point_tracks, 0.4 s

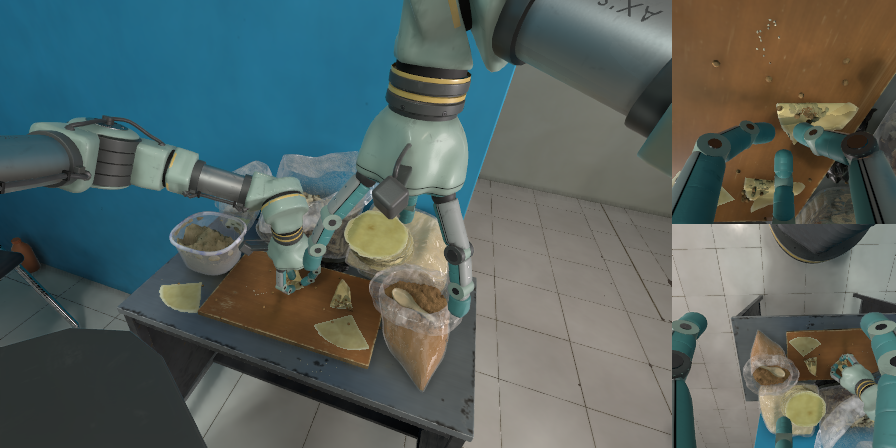R 57 30 367, -7 81 58, -64 -48 60, 142, tips 0 -82 147, 71 41 147, -71 41 147. L -90 127 796, 2 71 71, -52 -60 61, 21, tips 0 19 147, 16 -9 147, -16 -9 146. Camera 616, 7 -81 -58
0: (414.2, 142.1, 0.297)
1: (457.2, 300.7, 0.318)
2: (339.5, 215.2, 0.415)
3: (0.000, -0.082, 0.147)
4: (0.071, 0.041, 0.147)
5: (-0.071, 0.041, 0.147)
10: (288.9, 244.1, 0.711)
11: (290.8, 273.6, 0.808)
12: (299.1, 286.2, 0.783)
13: (0.000, 0.019, 0.147)
14: (0.016, -0.009, 0.147)
15: (-0.016, -0.009, 0.146)

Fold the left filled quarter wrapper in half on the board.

0: (413.9, 142.0, 0.297)
1: (457.0, 300.7, 0.318)
2: (339.3, 215.1, 0.415)
10: (284.1, 225.1, 0.672)
11: (285.0, 260.7, 0.765)
12: (292.9, 273.5, 0.740)
13: (0.000, 0.019, 0.146)
14: (0.015, -0.009, 0.147)
15: (-0.015, -0.009, 0.147)
